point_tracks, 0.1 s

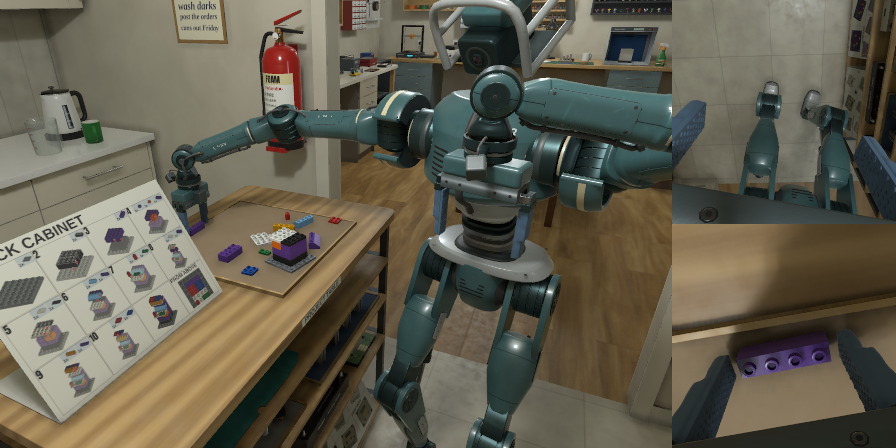R -418 2 1367, 1 90 43, 38 -40 83, 76. L 209 19 680, 1 90 43, -77 -27 58, 110. Base. Camera 613, -1 -90 -43
0: (188.5, 186.0, 1.315)
1: (183.9, 230.5, 1.327)
2: (204.4, 217.5, 1.406)
10: (486.4, 157.5, 0.629)
11: (436.6, 223.9, 0.718)
12: (519.9, 248.8, 0.642)
base: (0.000, 0.000, 0.000)

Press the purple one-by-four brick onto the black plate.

0: (188.8, 187.3, 1.317)
1: (184.1, 231.7, 1.328)
2: (204.6, 218.7, 1.408)
10: (486.4, 157.6, 0.629)
11: (436.6, 224.0, 0.718)
12: (519.9, 248.8, 0.642)
